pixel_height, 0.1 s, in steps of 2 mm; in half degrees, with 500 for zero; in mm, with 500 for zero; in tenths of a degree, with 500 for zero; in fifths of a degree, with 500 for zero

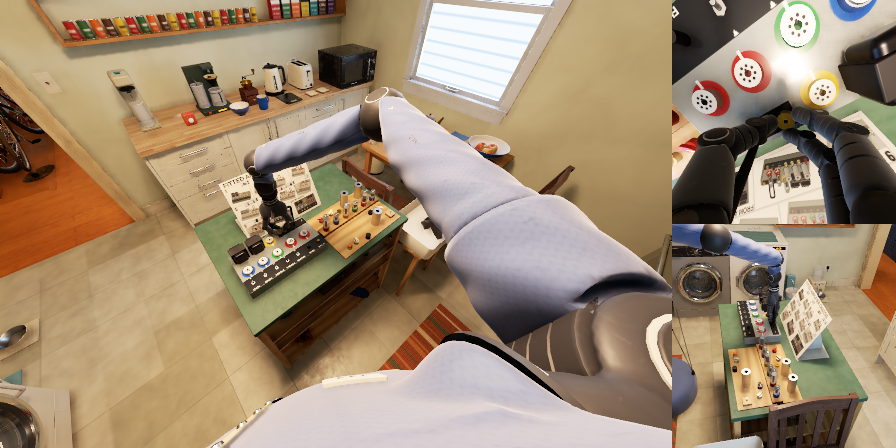R -248 790 649, 1 100 3, -99 2 -11, 10, tips 0 -19 176, 15 18 177, -15 9 177. Base. Head -17 49. Camera 1719, 1 76 65, 100 -1 0

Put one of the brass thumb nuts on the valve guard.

R279228464499506500490t500512496i500487495m500495498 B500500500
